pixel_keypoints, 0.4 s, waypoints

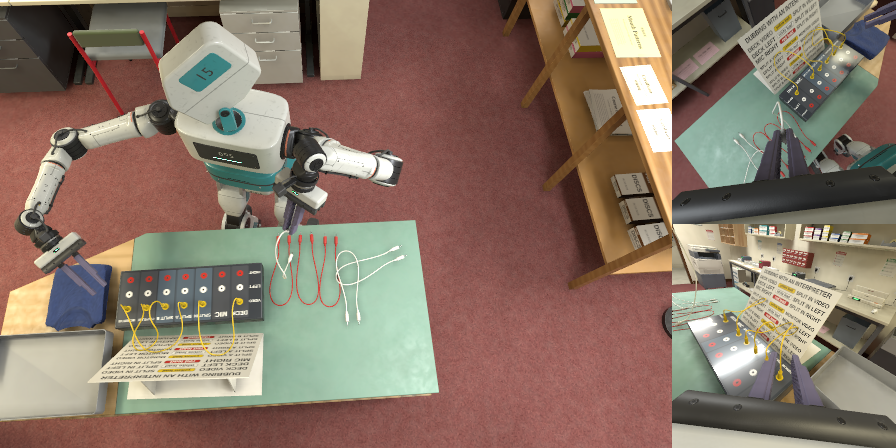R -711 188 1315, 62 75 23, -69 66 -28, 26. L -124 9 1190, -25 64 73, -82 -54 19, 11. Base. Camera 1507, 2 -37 -93

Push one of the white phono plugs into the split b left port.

L456436438435484428441492428 B500500500
